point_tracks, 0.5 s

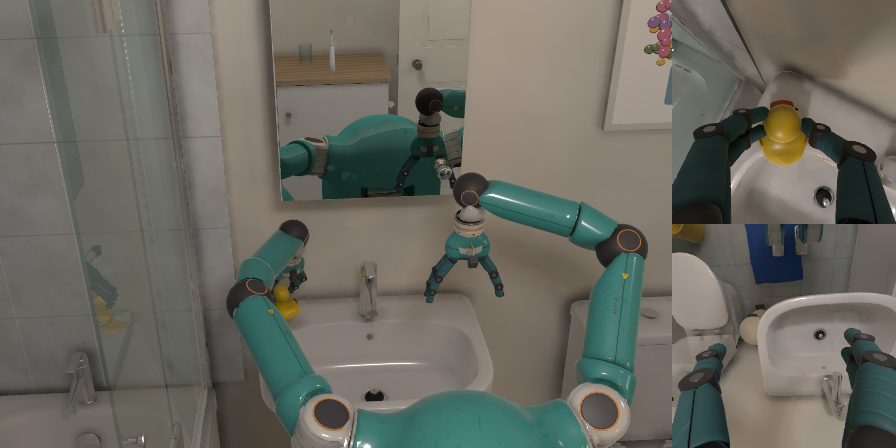R 268 142 1613, 2 88 47, -100 4 -3, 126, tips 0 -75 146, 12 74 147, -12 74 147. L -138 172 1966, -17 63 76, 89 -24 39, 34, tips 0 25 145, 12 -24 147, -12 -27 147. Camera 1998, -2 -88 -47
0: (466.8, 241.0, 1.556)
1: (497.8, 289.6, 1.616)
2: (428.4, 292.4, 1.611)
3: (0.000, -0.075, 0.146)
4: (0.012, 0.074, 0.147)
5: (-0.012, 0.074, 0.147)
10: (286.5, 262.8, 1.875)
11: (290.4, 287.7, 1.977)
12: (271.1, 293.4, 1.956)
13: (0.000, 0.025, 0.145)
14: (0.012, -0.024, 0.147)
15: (-0.012, -0.027, 0.147)

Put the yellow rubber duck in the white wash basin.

0: (466.8, 241.0, 1.556)
1: (497.8, 289.5, 1.615)
2: (428.4, 292.4, 1.610)
10: (320.8, 287.6, 1.818)
11: (320.4, 312.9, 1.917)
12: (306.3, 317.4, 1.902)
13: (0.000, 0.012, 0.141)
14: (0.012, -0.015, 0.144)
15: (-0.012, -0.017, 0.144)
